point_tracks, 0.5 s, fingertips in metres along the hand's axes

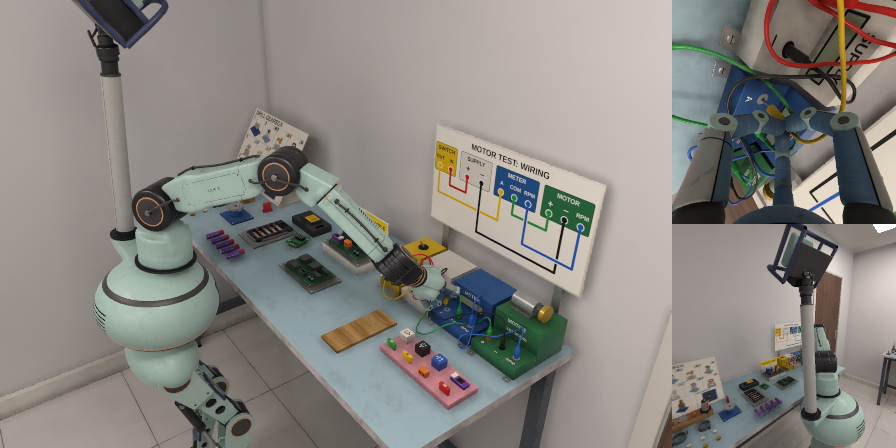R 298 192 1540, 61 39 69, 55 -83 -2, 2, tips 0 -7 130, 9 3 133, -9 3 132. Base. Camera 998, -2 -88 -48
0: (422.7, 279.7, 1.457)
1: (443.0, 297.4, 1.540)
2: (447.5, 290.7, 1.540)
3 thumb: (0.000, -0.007, 0.130)
4 index: (0.009, 0.003, 0.133)
5 middle: (-0.009, 0.003, 0.132)
base: (0.000, 0.000, 0.000)

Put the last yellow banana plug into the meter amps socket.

0: (424.8, 281.5, 1.461)
1: (445.1, 298.8, 1.543)
2: (449.2, 292.6, 1.543)
3 thumb: (0.000, -0.005, 0.128)
4 index: (0.001, 0.001, 0.127)
5 middle: (-0.001, 0.001, 0.126)
